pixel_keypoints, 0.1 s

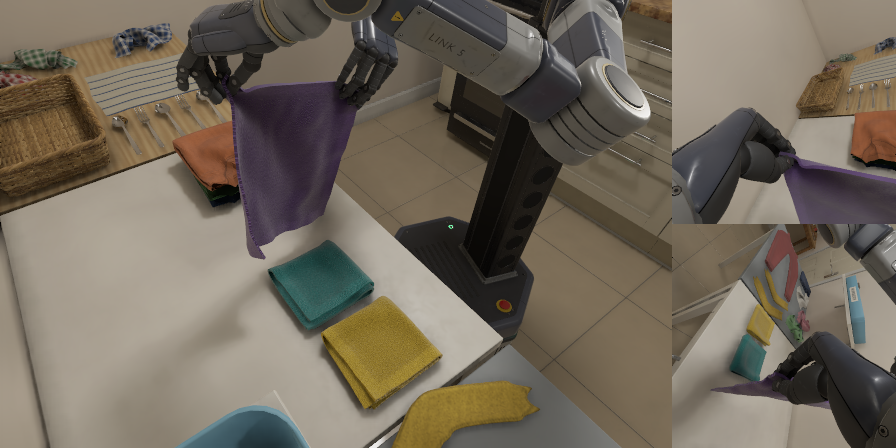R 34 -211 722, -43 76 48, 40 64 -65, 0, tips 16 38 125, 21 53 126, 6 52 126, -12 48 122, -28 49 110. L -142 -181 563, -27 51 82, 92 40 5, 0, tips 14 -40 124, 22 -50 125, 4 -47 125, -12 -47 122, -27 -83 110. Base. Camera 1415, 0 -70 -71

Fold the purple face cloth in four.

R556193495521298496526305496t506547471i497471485m499484491r500500500l500501500 L397170512401303509384291513t508459475i496526485m502513493r500500500l500499500 B500500500
